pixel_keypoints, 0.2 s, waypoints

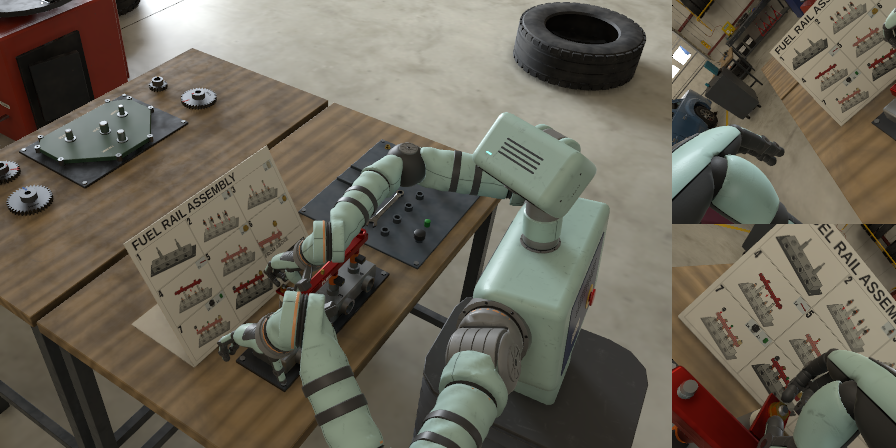R -106 134 1417, -3 75 66, -82 -39 41, 9, tips 15 24 91, 15 55 92, 6 36 62. L -128 224 1103, -3 75 66, 87 34 -36, 81, tips 13 10 103, 18 -89 104, 3 -89 105. Base. Camera 1170, 3 -75 -66

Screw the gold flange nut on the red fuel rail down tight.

R447532501454599502441592500t499500500i500499500m500500501 L415632500445727500393688500 B500500500
